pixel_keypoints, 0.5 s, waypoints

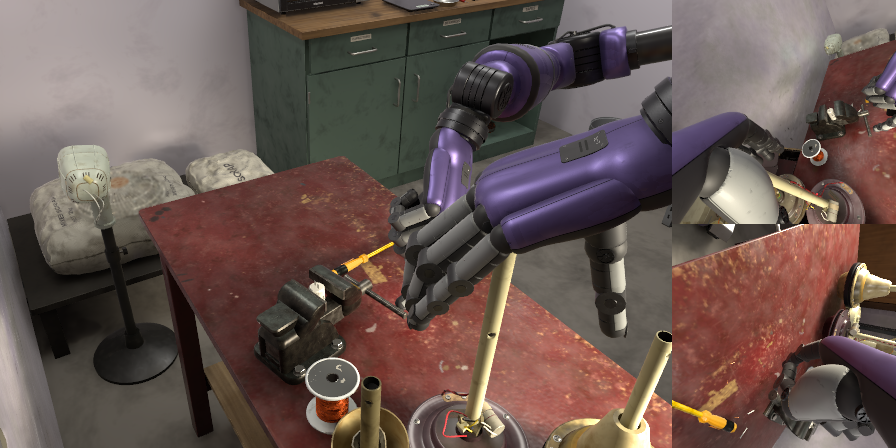R 75 42 1096, -81 49 31, 31 81 -49, 0, tips 57 136 165, 50 192 212, 9 71 112, -17 66 103, -38 66 95. L 199 87 658, -1 84 55, 97 14 -20, 168, tips 26 19 216, 37 -183 218, 7 -183 219, -22 -184 213, -49 -181 180. Camera 746, 1 -83 -55

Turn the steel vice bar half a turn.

R587504494528546494531559494t500500500i500500500m500500500r500500500l500500500 L700479500769639500594596500
